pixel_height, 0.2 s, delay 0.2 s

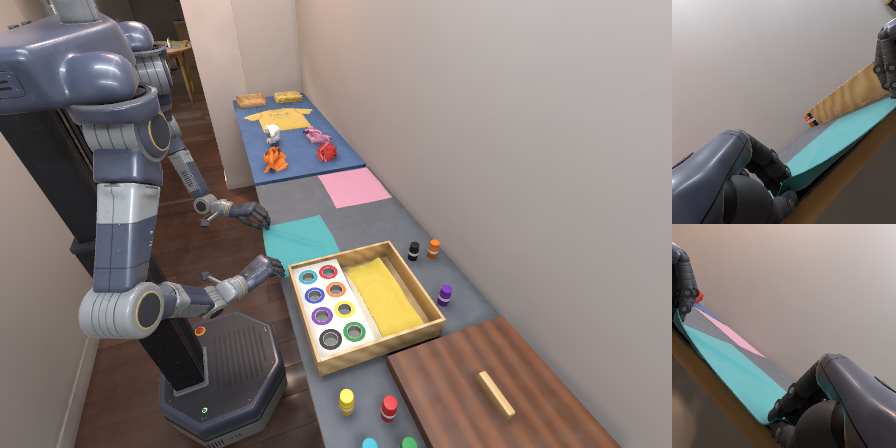R -198 734 685, 46 71 53, 46 -70 54, 0, tips 13 39 123, 22 48 125, 3 47 125, -13 47 122, -27 49 109. L -271 735 897, 69 71 -14, -70 70 14, 0, tips 16 -44 122, 21 -58 125, 5 -55 125, -13 -51 122, -27 -53 109. Base. Camera 750, 0 63 78, 100 1 0

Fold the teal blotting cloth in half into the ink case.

R278257060493500506500t507531484i497478489m502489494r500500500l500500500 L266216060501501509500t500490496i499510497m499503499r500500500l500500500 B500500500
